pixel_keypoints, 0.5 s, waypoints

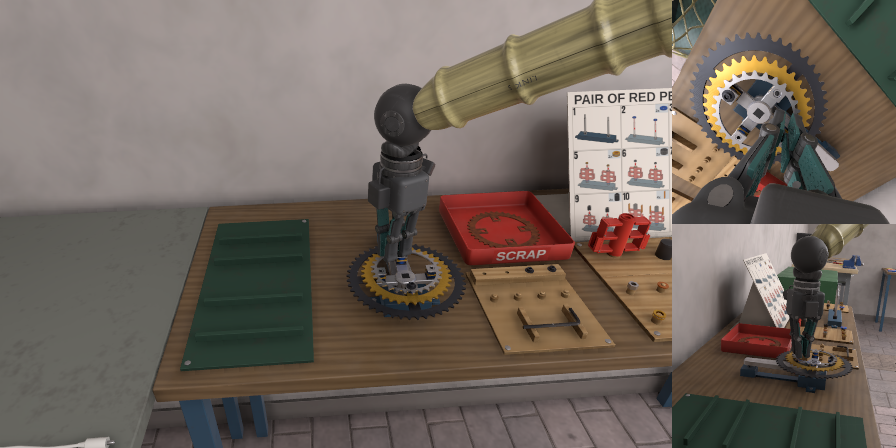R 100 38 787, 1 84 54, -48 -47 74, 8. Camera 558, -2 -84 -55

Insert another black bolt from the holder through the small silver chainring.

R561438503559535507555526501
